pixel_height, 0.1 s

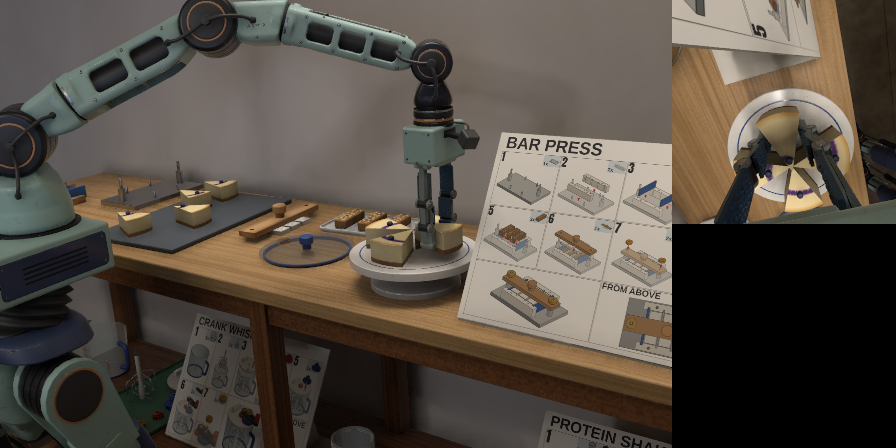R 136 436 1339, -1 100 0, -64 -1 -77, 42. Base. Camera 538, -2 29 96, 100 8 0

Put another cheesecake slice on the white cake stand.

R436237090500500500499 B500500500
